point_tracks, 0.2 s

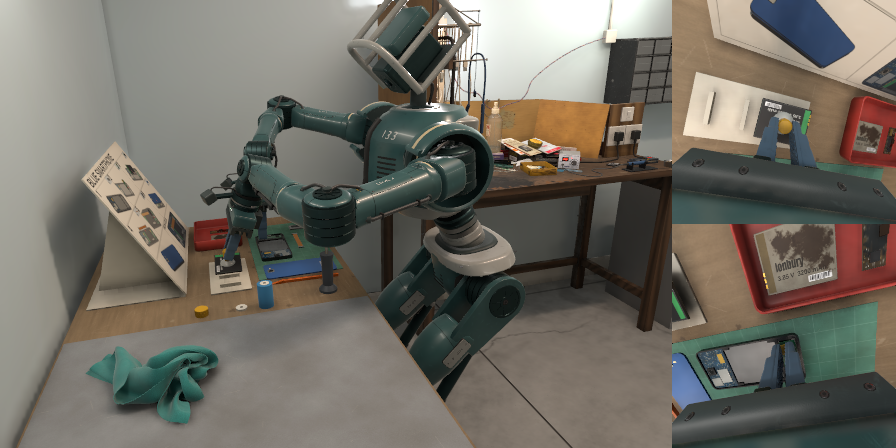R -191 25 1326, 1 97 24, -25 -23 94, 6. L -244 63 1162, -35 85 39, -26 -49 83, 17. Base. Camera 480, -4 -94 -33
0: (259.4, 187.2, 1.297)
1: (262.2, 234.1, 1.314)
2: (261.0, 231.6, 1.338)
10: (242.7, 205.2, 1.116)
11: (227.1, 246.7, 1.177)
12: (228.5, 255.2, 1.147)
base: (0.000, 0.000, 0.000)

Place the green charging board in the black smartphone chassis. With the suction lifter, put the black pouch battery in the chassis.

0: (258.9, 188.7, 1.294)
1: (262.1, 235.0, 1.317)
2: (261.2, 232.9, 1.336)
10: (242.1, 202.9, 1.114)
11: (227.2, 246.5, 1.169)
12: (227.9, 251.2, 1.152)
